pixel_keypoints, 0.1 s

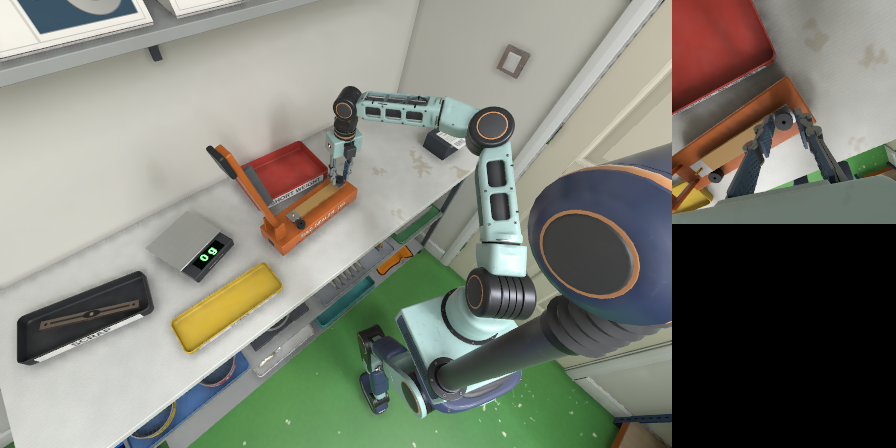R 12 -162 1038, -7 56 83, 89 -34 31, 37. Base. Camera 873, 6 -56 -82

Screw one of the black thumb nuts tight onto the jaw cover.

R506388500495431501510424500 B500500500
